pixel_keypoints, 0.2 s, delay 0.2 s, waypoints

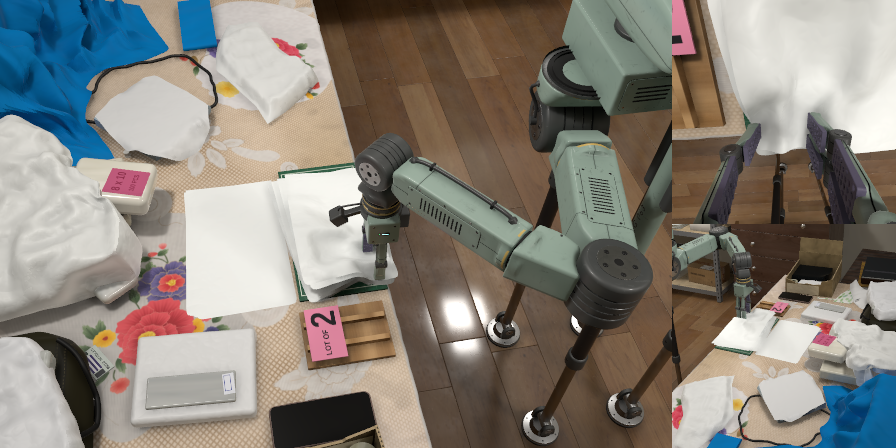R 74 60 1267, 0 63 78, -10 -77 63, 52. Camera 1053, 0 -64 -77

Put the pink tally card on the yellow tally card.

R543461433537564431529502442
